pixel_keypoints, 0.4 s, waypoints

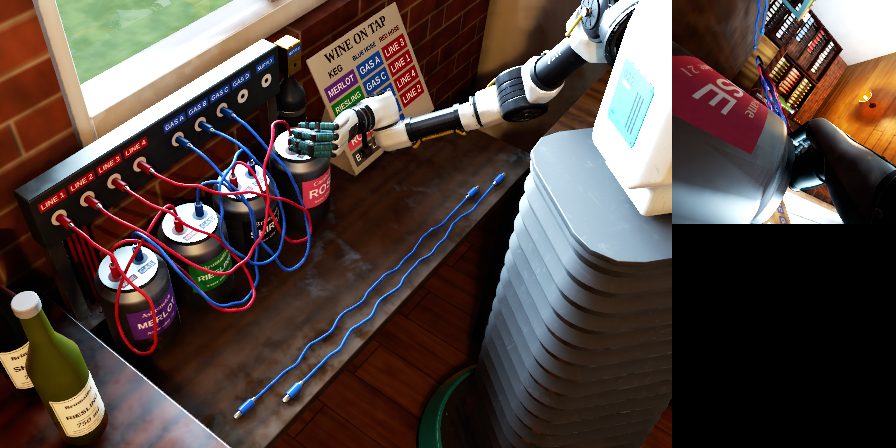R -84 -171 1516, -99 3 -13, 12 64 -76, 8, tips 12 35 125, 22 58 127, 3 58 127, -13 53 122, -28 51 109. Base. Camera 1187, 1 -69 -72

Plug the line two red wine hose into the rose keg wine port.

R516377502460374500460382504t507530486i497483493m501491495r501498498l500503500 B500500500
